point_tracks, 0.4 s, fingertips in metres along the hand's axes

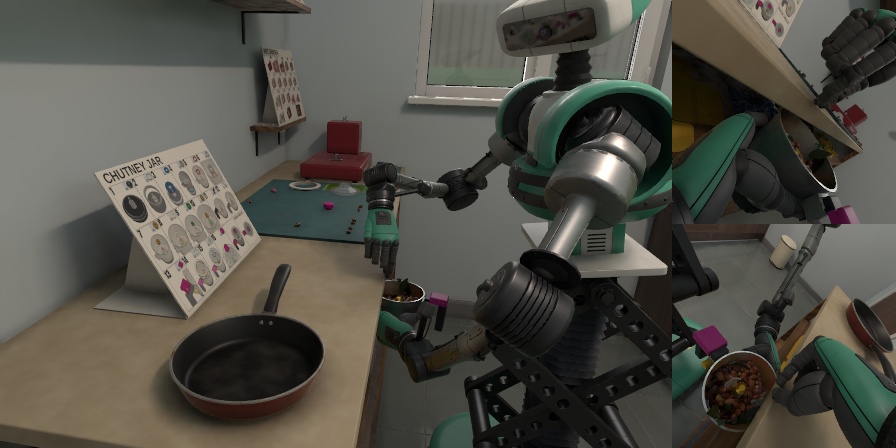R 115 105 1049, -2 95 32, 1 32 -95, 0, tips 15 38 124, 16 56 126, 7 43 74, -10 40 66, -22 39 60. L 149 194 1081, 36 -23 90, 93 13 -34, 96, tips 11 8 124, 21 -112 120, 3 -107 125, -13 -103 122, -28 -102 104. Base. Camera 1244, 3 -95 -32
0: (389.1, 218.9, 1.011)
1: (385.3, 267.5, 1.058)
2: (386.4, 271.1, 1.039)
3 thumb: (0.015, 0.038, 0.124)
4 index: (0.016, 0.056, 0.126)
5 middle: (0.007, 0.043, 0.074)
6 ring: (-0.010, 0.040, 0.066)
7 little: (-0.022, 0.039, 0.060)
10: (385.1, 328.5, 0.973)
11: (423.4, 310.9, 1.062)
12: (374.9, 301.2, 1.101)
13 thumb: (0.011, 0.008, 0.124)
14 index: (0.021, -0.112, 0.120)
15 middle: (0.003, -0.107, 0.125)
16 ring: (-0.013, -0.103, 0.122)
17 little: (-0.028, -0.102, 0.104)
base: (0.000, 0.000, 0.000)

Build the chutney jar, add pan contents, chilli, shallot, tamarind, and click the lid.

0: (389.2, 220.0, 1.012)
1: (385.6, 268.4, 1.060)
2: (386.6, 272.0, 1.041)
3 thumb: (0.017, 0.037, 0.125)
10: (385.1, 327.9, 0.973)
11: (421.5, 310.0, 1.063)
12: (376.7, 301.1, 1.099)
13 thumb: (0.015, -0.026, 0.127)
14 index: (0.021, -0.094, 0.125)
15 middle: (0.005, -0.091, 0.125)
16 ring: (-0.012, -0.099, 0.123)
17 little: (-0.028, -0.101, 0.104)
